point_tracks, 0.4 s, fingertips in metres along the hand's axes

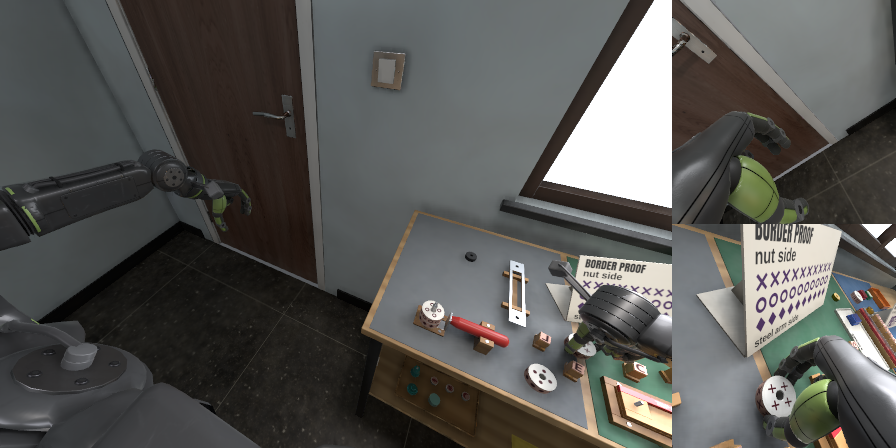R 505 247 539, 1 74 67, 98 -15 15, 38, tips 15 17 125, 24 71 125, 7 69 125, -10 40 63, -21 39 57. L -266 -15 696, 1 74 67, -45 60 -66, 60, tips 15 -9 125, 24 -84 125, 6 -84 126, -10 -40 66, -22 -39 59. Base. Camera 562, 0 -74 -67
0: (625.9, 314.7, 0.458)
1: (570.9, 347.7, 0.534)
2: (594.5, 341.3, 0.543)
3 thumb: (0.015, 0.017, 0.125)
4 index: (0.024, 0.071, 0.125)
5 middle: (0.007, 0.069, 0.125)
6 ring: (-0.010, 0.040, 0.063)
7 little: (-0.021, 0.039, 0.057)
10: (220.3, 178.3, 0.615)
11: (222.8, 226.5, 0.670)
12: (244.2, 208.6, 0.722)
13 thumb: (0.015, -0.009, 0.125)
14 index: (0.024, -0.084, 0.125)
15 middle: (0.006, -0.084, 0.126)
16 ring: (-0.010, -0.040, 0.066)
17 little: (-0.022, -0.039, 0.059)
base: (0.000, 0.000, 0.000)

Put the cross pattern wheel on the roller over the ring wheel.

0: (646.0, 297.0, 0.424)
1: (587.6, 334.5, 0.501)
2: (605.0, 328.8, 0.509)
3 thumb: (0.017, 0.041, 0.119)
4 index: (0.023, 0.059, 0.122)
5 middle: (0.006, 0.058, 0.121)
6 ring: (-0.010, 0.040, 0.059)
7 little: (-0.020, 0.040, 0.054)
10: (220.3, 178.3, 0.615)
11: (222.8, 226.5, 0.669)
12: (244.2, 208.6, 0.722)
13 thumb: (0.015, -0.009, 0.124)
14 index: (0.024, -0.085, 0.125)
15 middle: (0.006, -0.085, 0.126)
17 little: (-0.021, -0.039, 0.059)
